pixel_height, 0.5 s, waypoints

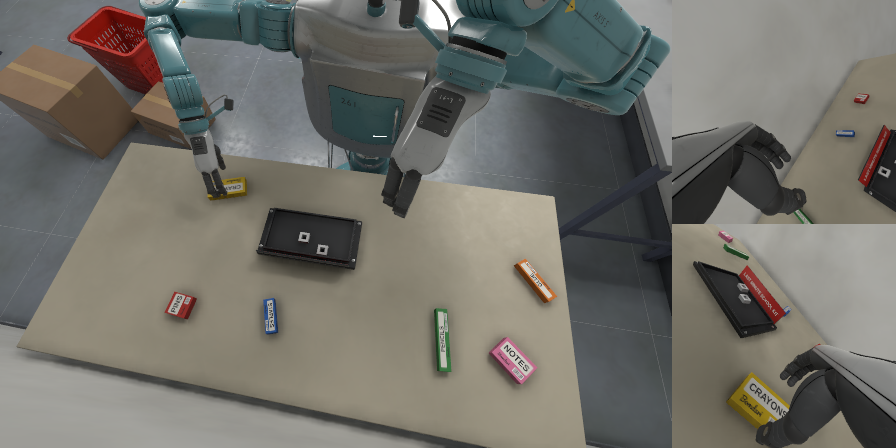R -327 687 455, 0 100 0, 13 0 -99, 67, tips 15 6 125, 21 88 126, 4 88 125. L 79 353 219, 0 100 0, 48 0 88, 41, tips 15 -19 124, 21 -75 126, 4 -75 125. Base. Camera 745, -3 91 42, 100 4 0

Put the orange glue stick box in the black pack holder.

R226185023500499500501t500500500i500500500m500500500 L405183391500500500501t500500500i500500500m500499500 B500500500
